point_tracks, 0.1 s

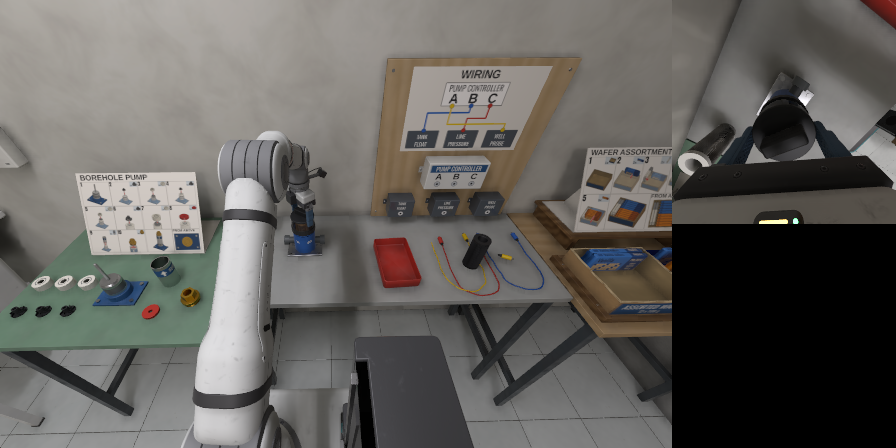R -118 -27 930, 0 75 66, 63 52 -58, 83. Base. Head -91 41. Camera 749, 0 -75 -66
0: (298.3, 186.4, 0.850)
1: (293.5, 208.1, 0.960)
2: (309.7, 222.7, 0.900)
base: (0.000, 0.000, 0.000)
head: (-1.591, 0.720)

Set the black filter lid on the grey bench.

0: (298.1, 185.1, 0.846)
1: (290.3, 210.2, 0.942)
2: (312.6, 218.2, 0.909)
base: (0.000, 0.000, -0.001)
